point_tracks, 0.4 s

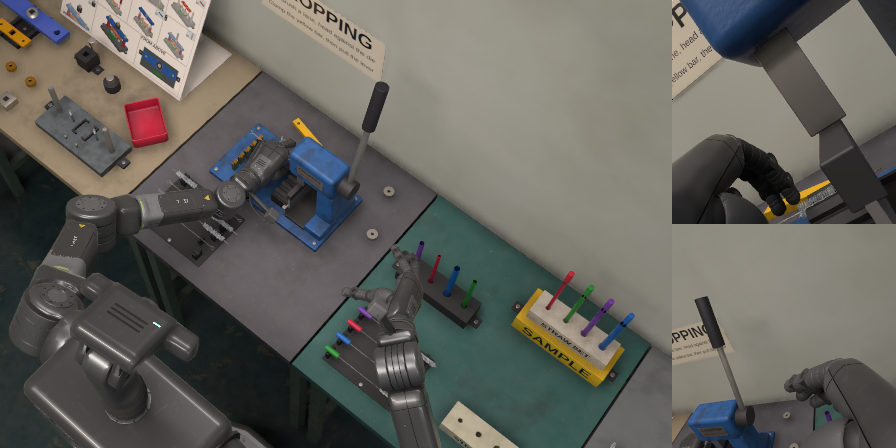R 65 84 1550, -55 -34 76, 75 -59 29, 96, tips 15 -12 123, 21 106 124, 4 106 125, -13 107 122, -28 104 102. L -104 -146 2053, 37 -7 92, -45 86 25, 15, tips 14 -32 124, 24 -63 125, 6 -62 125, -9 -41 65, -21 -39 59. Base. Camera 1799, 5 -46 -89
0: (414.4, 298.5, 1.459)
1: (347.2, 291.2, 1.533)
2: (396.1, 251.2, 1.567)
3: (0.015, -0.012, 0.123)
4: (0.021, 0.106, 0.124)
5: (0.004, 0.106, 0.125)
6: (-0.013, 0.107, 0.122)
7: (-0.028, 0.104, 0.102)
10: (267.2, 160.6, 1.942)
11: (286.9, 167.0, 2.057)
12: (293.5, 153.8, 2.049)
13: (0.014, -0.032, 0.124)
14: (0.024, -0.063, 0.125)
15: (0.006, -0.062, 0.125)
16: (-0.009, -0.041, 0.065)
17: (-0.021, -0.039, 0.059)
base: (0.000, 0.000, 0.000)

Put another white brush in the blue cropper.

0: (414.4, 298.5, 1.459)
1: (347.2, 291.2, 1.534)
2: (396.2, 251.2, 1.567)
10: (265.3, 159.9, 1.935)
11: (285.1, 166.4, 2.051)
12: (291.8, 153.1, 2.042)
16: (-0.009, -0.040, 0.066)
17: (-0.021, -0.039, 0.060)
